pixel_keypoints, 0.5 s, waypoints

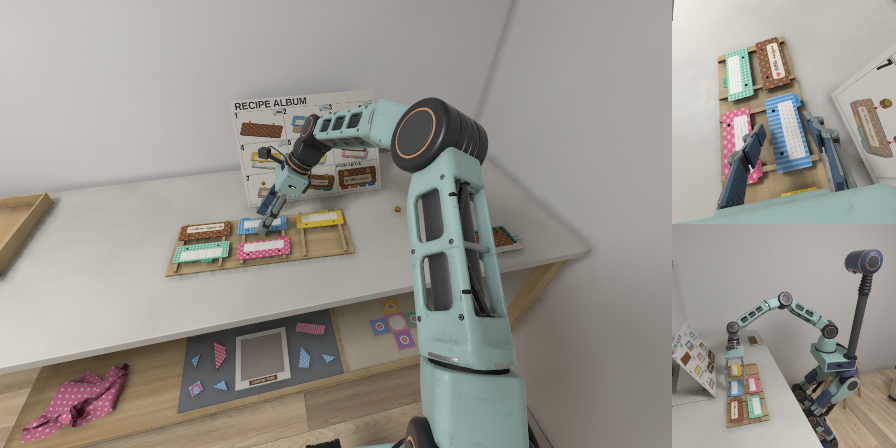R -197 -17 813, -57 67 48, -16 -67 73, 67. Base. Camera 579, 0 -74 -68

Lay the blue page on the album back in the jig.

R448444505426505512427479498
